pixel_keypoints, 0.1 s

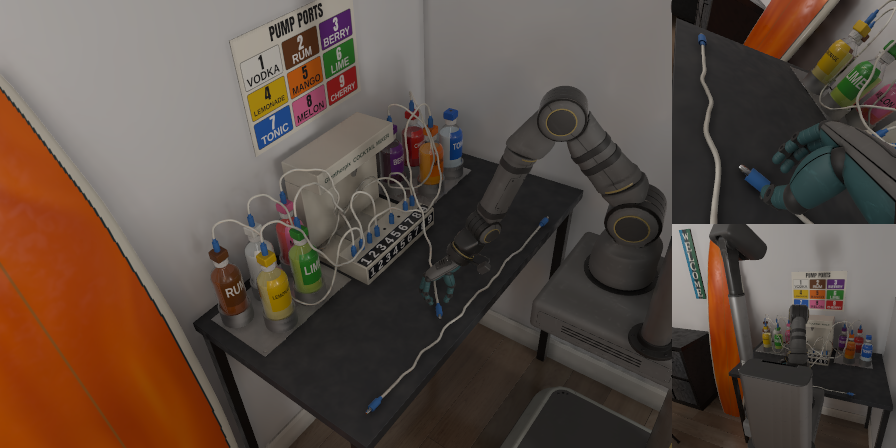R 249 182 1401, 10 88 47, -99 6 10, 24, tips 13 21 104, 20 58 105, 5 58 106. Base. Camera 1072, -11 -78 -62

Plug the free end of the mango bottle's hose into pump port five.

R600559512610620512591622512t500499500m500500500 B500500500
